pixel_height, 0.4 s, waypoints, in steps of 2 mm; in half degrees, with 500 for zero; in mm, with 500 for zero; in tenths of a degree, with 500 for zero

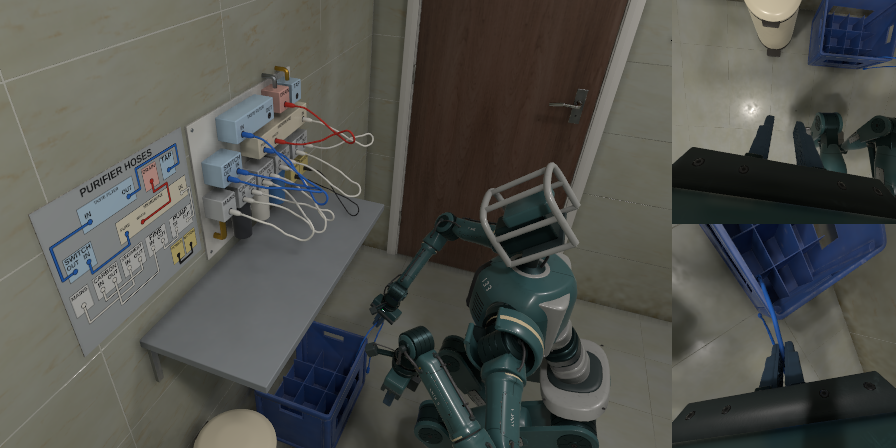R 176 1417 1419, -30 94 17, -72 -34 61, 5. L 144 1011 772, -17 98 11, 52 0 85, 28. Base. Camera 1763, 1 56 83, 100 -1 0

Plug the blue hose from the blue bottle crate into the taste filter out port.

R392299241489523495495 L391394376 B500500500
